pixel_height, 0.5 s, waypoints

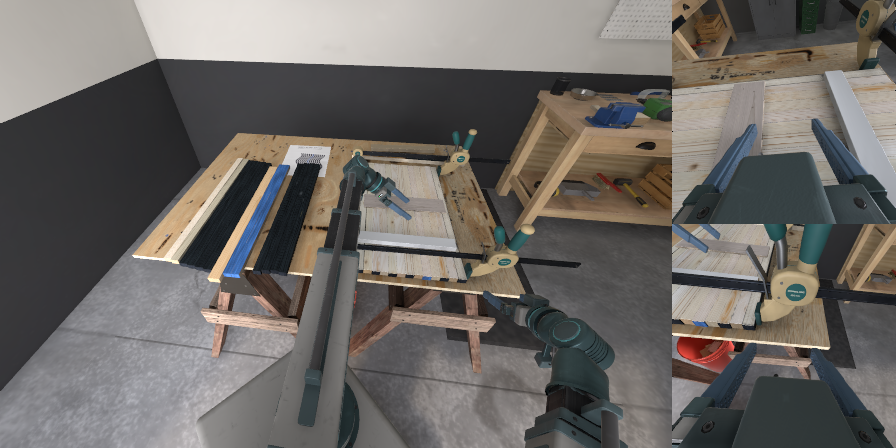R 439 618 369, 9 64 76, 99 0 -12, 80. L 248 615 718, 78 62 -9, -11 1 -99, 80. Camera 682, 0 69 72, 100 0 0

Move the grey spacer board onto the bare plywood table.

R505296064499500501500 L403193067500499500500
